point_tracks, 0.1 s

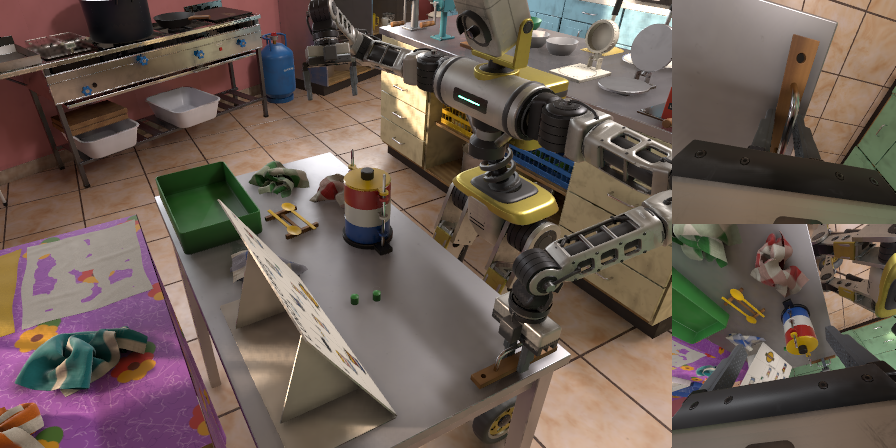R -10 -346 1326, 12 98 16, 98 -15 16, 110. L 335 251 931, 4 83 55, 45 48 -75, 25. Base. Camera 757, -4 -83 -56
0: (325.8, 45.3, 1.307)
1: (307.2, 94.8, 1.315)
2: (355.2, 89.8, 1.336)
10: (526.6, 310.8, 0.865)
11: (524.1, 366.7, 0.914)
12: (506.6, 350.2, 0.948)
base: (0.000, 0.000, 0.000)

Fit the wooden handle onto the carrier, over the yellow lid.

0: (325.8, 45.2, 1.307)
1: (307.1, 94.7, 1.315)
2: (355.2, 89.7, 1.336)
10: (528.0, 300.2, 0.854)
11: (520.3, 352.6, 0.913)
12: (512.4, 345.3, 0.928)
